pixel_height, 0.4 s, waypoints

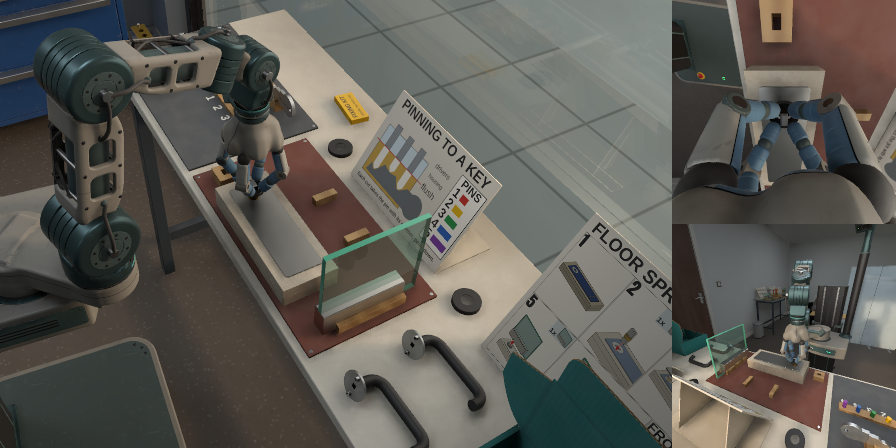R -93 898 916, -1 100 -1, 97 0 -24, 21, tips 0 -20 156, 20 0 156, 0 20 156, -20 0 156. Base. Camera 984, 5 74 67, 100 -7 0

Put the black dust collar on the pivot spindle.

R252186070500500500485t500519489i469500480m500470480r531500480
